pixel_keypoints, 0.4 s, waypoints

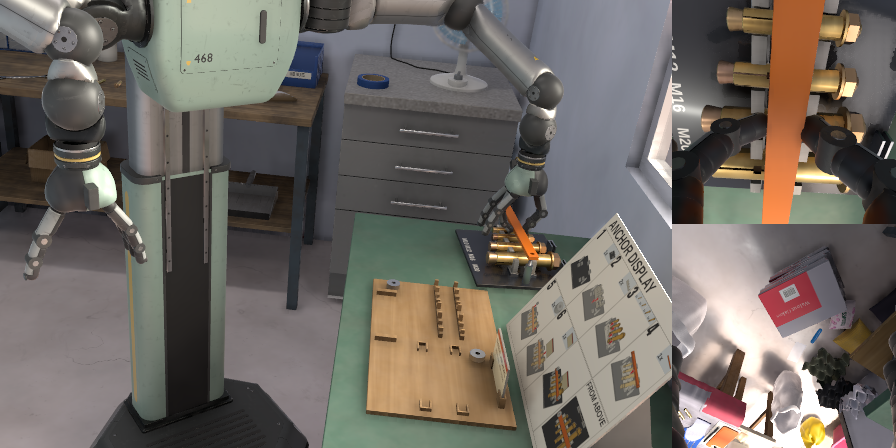R -360 48 1066, -8 89 44, 82 -19 54, 126, tips 0 -75 145, 23 74 147, 0 74 147, -23 74 147. L 410 6 1672, -8 90 42, 100 5 7, 16, tips 0 18 144, 23 -78 145, 0 -16 146, -23 -78 145. Camera 788, 8 -89 -44

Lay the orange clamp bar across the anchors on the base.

R245434500198565500299533500 L689430502684504500674504501t500488495i500500500m500520491r500500500
